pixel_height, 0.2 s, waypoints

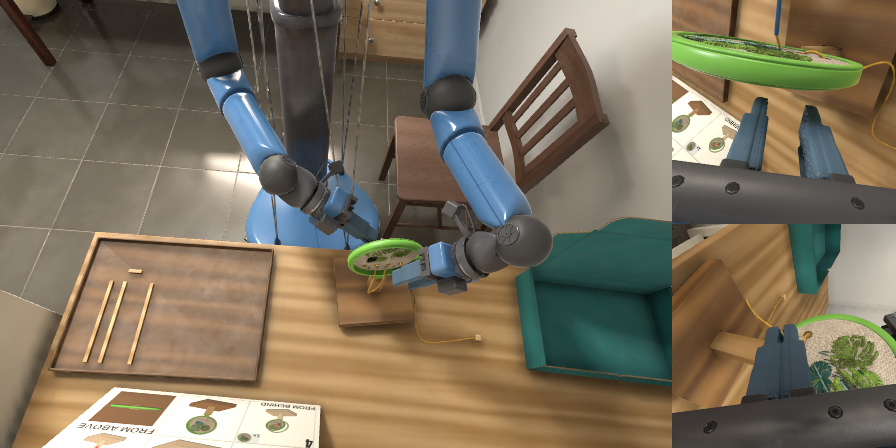R 115 689 331, 83 44 -33, 46 -89 -5, 3. L 173 649 225, -54 84 2, 84 54 3, 30. Base. Camera 857, 6 89 46, 100 -6 0

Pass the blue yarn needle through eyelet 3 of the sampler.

R363223189533514483497 L430272240477509515500 B500500500
